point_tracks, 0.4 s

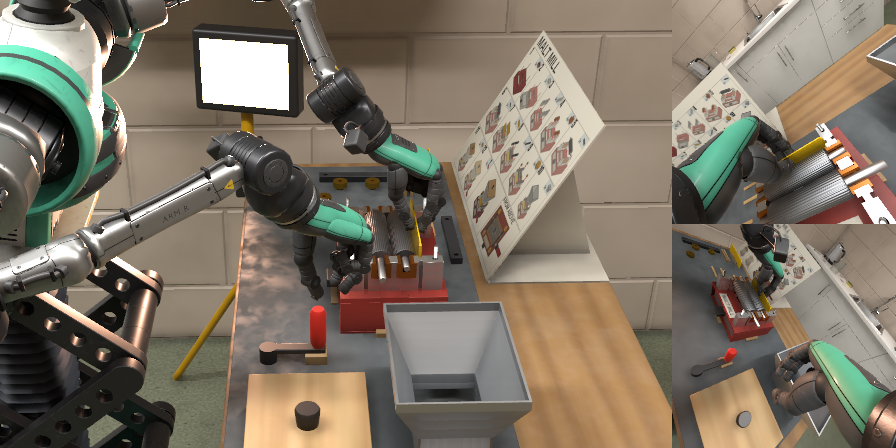R -9 71 1218, -1 87 49, 80 -29 52, 18, tips 15 31 124, 23 63 125, 6 64 125, -10 40 66, -21 39 60. L 115 -4 1486, 5 88 48, -100 7 -2, 1, tips 15 -39 125, 24 -55 126, 6 -55 126, -10 -43 56, -22 -42 51. Base. Camera 858, 0 -87 -49
0: (327.9, 193.0, 1.160)
1: (314.7, 288.2, 1.208)
2: (340.5, 278.0, 1.228)
3: (0.015, 0.031, 0.124)
4: (0.023, 0.063, 0.125)
5: (0.006, 0.064, 0.125)
6: (-0.010, 0.040, 0.066)
7: (-0.021, 0.039, 0.060)
10: (413.5, 144.0, 1.428)
11: (407.3, 220.6, 1.485)
12: (421.8, 219.7, 1.486)
13: (0.015, -0.039, 0.125)
14: (0.024, -0.055, 0.126)
15: (0.006, -0.055, 0.126)
16: (-0.010, -0.043, 0.056)
17: (-0.022, -0.042, 0.051)
base: (0.000, 0.000, 0.000)

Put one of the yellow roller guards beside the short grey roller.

0: (327.8, 192.8, 1.160)
1: (314.5, 288.0, 1.208)
2: (340.6, 277.8, 1.228)
7: (-0.022, 0.039, 0.060)
10: (413.4, 144.0, 1.429)
11: (404.1, 220.9, 1.485)
12: (424.6, 219.5, 1.486)
13: (0.015, -0.034, 0.125)
14: (0.023, -0.060, 0.126)
15: (0.006, -0.061, 0.126)
16: (-0.010, -0.042, 0.057)
17: (-0.022, -0.041, 0.052)
